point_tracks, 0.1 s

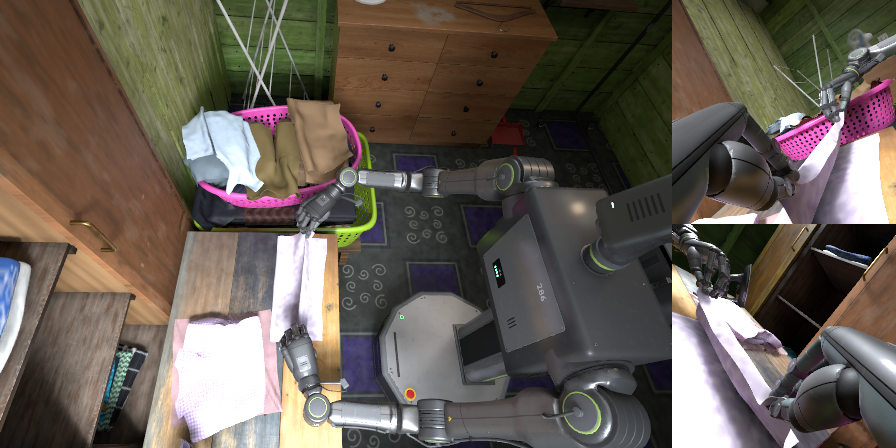R -102 31 1333, -42 72 55, -56 27 -78, 0, tips 19 51 148, 26 64 150, 5 59 150, -15 57 144, -32 59 130. L -111 339 1158, -21 -28 94, 25 91 33, 0, tips 14 -50 148, 26 -60 149, 5 -63 150, -15 -58 145, -33 -60 130. Camera 1616, 8 -49 -87
0: (320.1, 207.1, 1.267)
1: (308.9, 230.7, 1.341)
2: (305.5, 232.3, 1.325)
3: (0.019, 0.051, 0.148)
4: (0.026, 0.064, 0.150)
5: (0.005, 0.059, 0.150)
6: (-0.015, 0.057, 0.144)
7: (-0.032, 0.059, 0.130)
10: (305.4, 352.0, 1.045)
11: (301.1, 331.7, 1.161)
12: (299.4, 326.6, 1.155)
13: (0.014, -0.050, 0.148)
14: (0.026, -0.060, 0.149)
15: (0.005, -0.063, 0.150)
16: (-0.015, -0.058, 0.145)
17: (-0.033, -0.060, 0.130)

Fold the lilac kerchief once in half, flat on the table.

0: (326.8, 211.7, 1.295)
1: (315.6, 234.6, 1.369)
2: (312.4, 236.2, 1.354)
3: (0.019, 0.067, 0.142)
4: (0.024, 0.053, 0.146)
5: (0.005, 0.054, 0.147)
10: (313.6, 354.0, 1.073)
11: (308.8, 333.9, 1.189)
12: (307.1, 329.0, 1.182)
13: (0.019, -0.065, 0.143)
14: (0.024, -0.050, 0.146)
15: (0.005, -0.056, 0.147)
16: (-0.015, -0.057, 0.145)
